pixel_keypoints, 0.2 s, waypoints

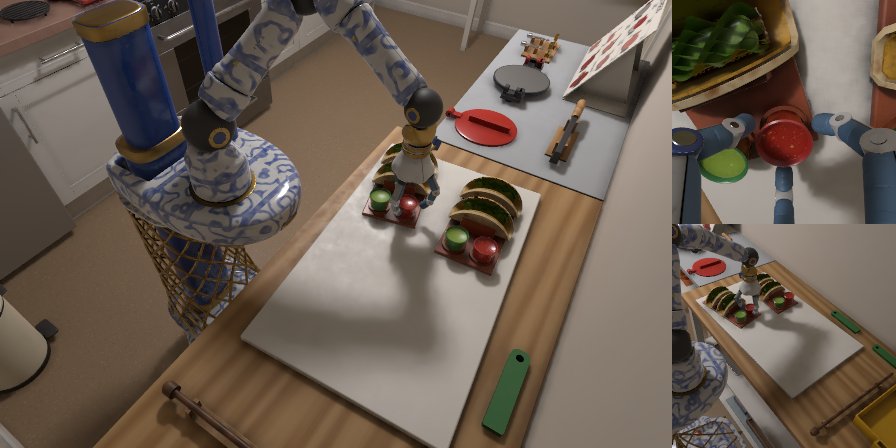R 166 -53 1022, 0 67 74, 35 70 -63, 58, tips 0 -37 147, 32 18 147, -32 18 147. Base. Camera 785, 1 -67 -74

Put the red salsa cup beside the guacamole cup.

R577387475562431482579470473t500493500i506503500m494503500 B500500500
